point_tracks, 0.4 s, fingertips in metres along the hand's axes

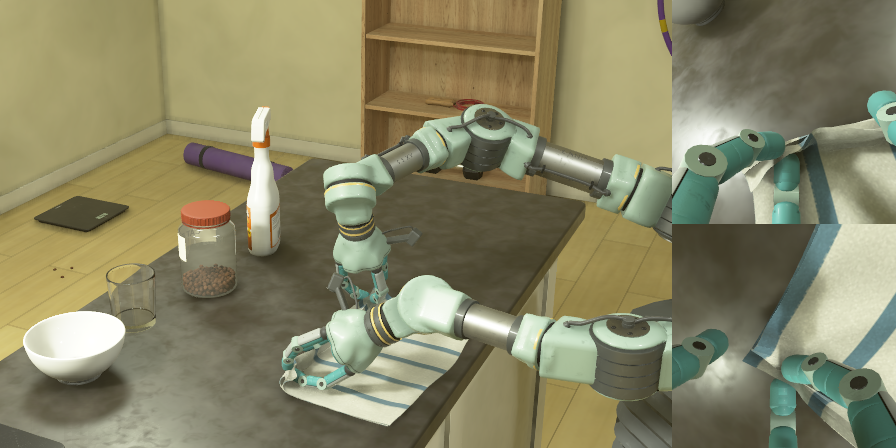R 59 121 1793, 16 74 65, -44 64 -63, 29, tips 0 -50 147, 8 2 146, -8 4 146. L -62 215 1559, -79 43 43, 28 -38 88, 42, tips 0 69 147, 8 -3 146, -8 -2 146. Camera 833, 0 -92 -39
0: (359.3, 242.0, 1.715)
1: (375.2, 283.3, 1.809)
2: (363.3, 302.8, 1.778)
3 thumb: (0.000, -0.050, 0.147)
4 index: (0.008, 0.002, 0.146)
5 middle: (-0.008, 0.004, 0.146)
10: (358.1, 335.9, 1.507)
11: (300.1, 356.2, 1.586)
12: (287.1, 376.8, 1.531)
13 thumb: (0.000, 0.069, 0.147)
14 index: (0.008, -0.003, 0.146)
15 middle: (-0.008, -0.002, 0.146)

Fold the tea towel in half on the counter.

0: (358.5, 241.6, 1.716)
1: (376.5, 279.2, 1.816)
2: (360.0, 306.2, 1.773)
3 thumb: (0.000, -0.038, 0.147)
4 index: (0.036, 0.022, 0.146)
5 middle: (-0.037, 0.022, 0.146)
10: (357.7, 334.9, 1.507)
11: (301.2, 353.0, 1.592)
12: (285.2, 378.2, 1.526)
13 thumb: (0.000, 0.040, 0.147)
14 index: (0.038, -0.022, 0.146)
15 middle: (-0.038, -0.022, 0.146)
